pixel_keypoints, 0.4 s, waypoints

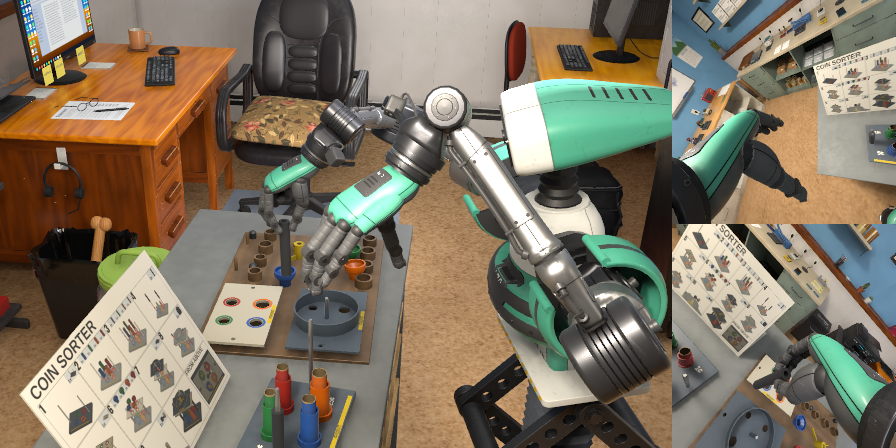R -94 2 1500, -1 89 45, -100 2 -6, 10, tips 14 34 124, 24 59 125, 6 60 125, -10 43 56, -22 42 51. L 24 54 994, -1 89 46, 93 -16 33, 96, tips 15 12 123, 21 -106 124, 4 -106 125, -13 -107 122, -28 -104 102. Base. Camera 977, 1 -89 -45

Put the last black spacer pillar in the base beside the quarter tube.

R470433424477528426465529427t501514495i498492497m500493497r500499501l500500500 L520431500 B500500500
